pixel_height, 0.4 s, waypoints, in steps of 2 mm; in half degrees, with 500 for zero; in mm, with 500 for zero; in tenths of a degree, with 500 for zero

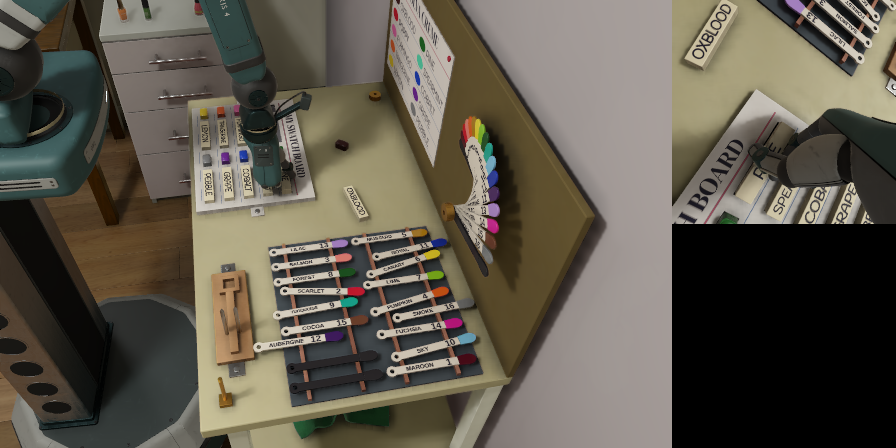R -111 813 859, -1 80 60, 2 60 -80, 0, tips 52 50 115, 21 46 119, 5 40 64. Base. Camera 1633, 1 75 67, 100 -2 0

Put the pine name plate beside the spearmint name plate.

R273173409500500500500t494503501i500501501 B500500500
